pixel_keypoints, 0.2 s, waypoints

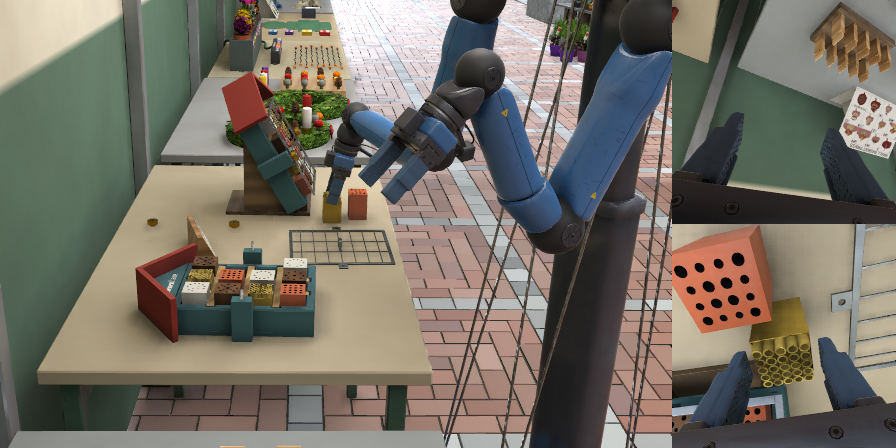R -10 -77 2192, -28 90 34, 5 36 -93, 62. L 67 -60 1235, -67 74 0, 38 34 -86, 72. Base. Camera 797, 2 -93 -36

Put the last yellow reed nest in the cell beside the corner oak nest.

R508395500494449499496463502 L596351500557453500531426500 B500500500
